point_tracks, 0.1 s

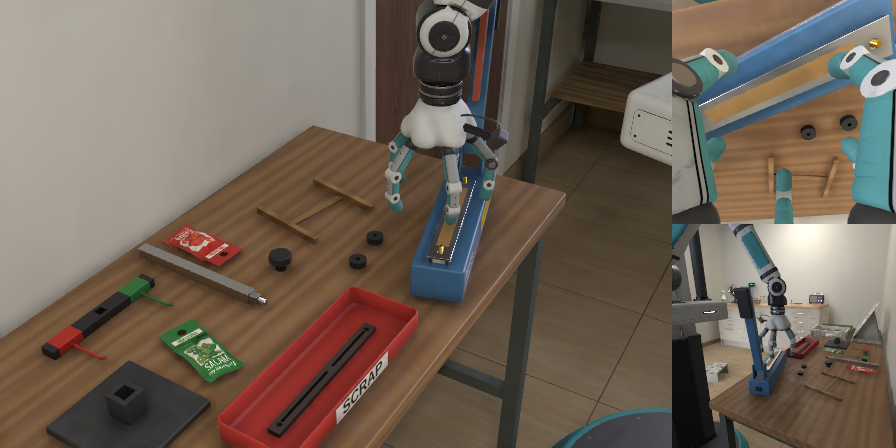R 148 -50 1210, 3 83 56, -99 -4 11, 122, tips 0 -71 146, 65 -21 147, 40 55 147, -40 55 147, -66 -21 147. Base. Camera 731, -3 -84 -54
0: (438.2, 115.6, 1.144)
1: (483.8, 190.5, 1.202)
2: (386.8, 187.2, 1.218)
3: (0.000, -0.071, 0.146)
4: (0.065, -0.021, 0.147)
5: (0.040, 0.055, 0.147)
6: (-0.040, 0.055, 0.147)
7: (-0.066, -0.021, 0.147)
base: (0.000, 0.000, 0.000)

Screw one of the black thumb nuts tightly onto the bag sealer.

0: (432.7, 116.2, 1.145)
1: (472.6, 189.0, 1.209)
2: (387.9, 189.0, 1.217)
3: (0.000, -0.064, 0.146)
4: (0.054, -0.017, 0.147)
5: (0.033, 0.046, 0.147)
6: (-0.033, 0.046, 0.147)
7: (-0.055, -0.018, 0.147)
